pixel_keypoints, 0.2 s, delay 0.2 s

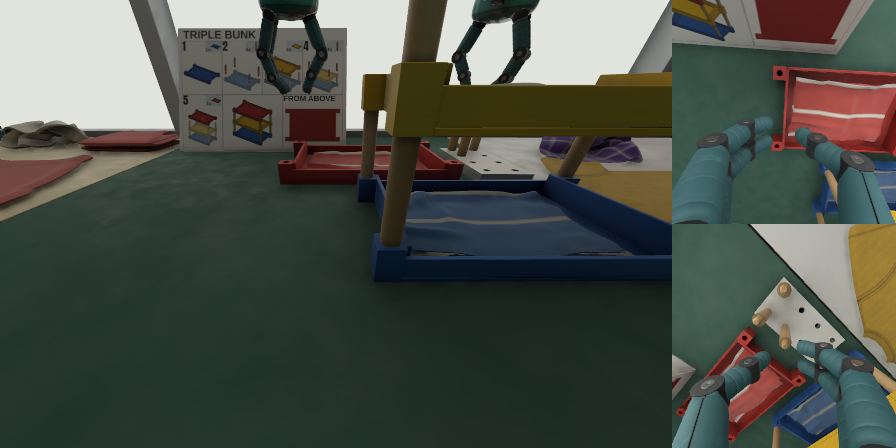R 265 -256 410, -1 85 53, 71 38 -59, 29, tips 0 -24 145, 12 22 147, -12 23 147. L -73 -249 397, 0 85 53, 100 0 0, 24, tips 0 21 146, 12 -20 147, -12 -20 147. Base. Head 0 32. Camera 147, 0 -85 -53

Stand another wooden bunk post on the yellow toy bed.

R667161515626294517657294511t500500500i500500500m500500500 L451150500473290500445289500t500500500i500500500m500500500 B500500500
